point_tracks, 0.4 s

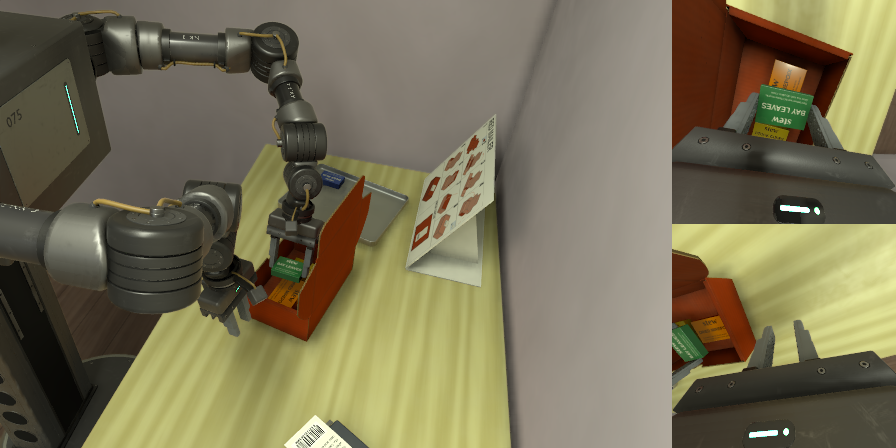R -184 186 979, 8 75 66, -43 62 -66, 28. L -103 94 1146, -17 90 41, -94 -27 21, 67. Base. Camera 917, 8 -76 -64
0: (224.1, 278.2, 0.900)
1: (245.1, 312.0, 0.994)
2: (231.2, 330.9, 0.963)
10: (295.8, 216.4, 1.096)
11: (270.6, 259.5, 1.155)
12: (306.7, 270.9, 1.136)
base: (0.000, 0.000, 0.000)

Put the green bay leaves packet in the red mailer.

0: (224.2, 278.2, 0.900)
1: (245.2, 311.9, 0.995)
2: (231.2, 330.8, 0.963)
10: (294.1, 239.6, 1.118)
11: (269.5, 278.7, 1.182)
12: (303.0, 292.2, 1.159)
